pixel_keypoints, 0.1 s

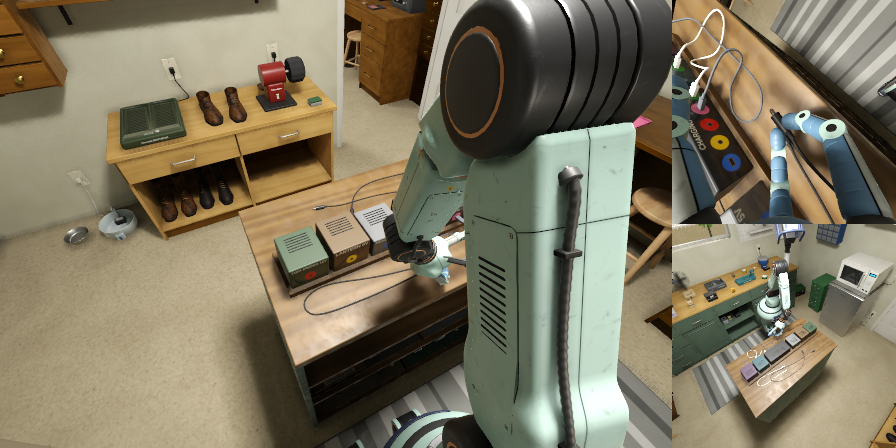R 254 102 735, 52 32 80, -67 73 14, 69, tips 0 -106 133, 11 -1 143, -10 -3 144. Base. Camera 1527, 0 -67 -75

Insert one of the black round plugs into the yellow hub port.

R597533494615535509594574492t500500500i482497490m517499491 B500500500
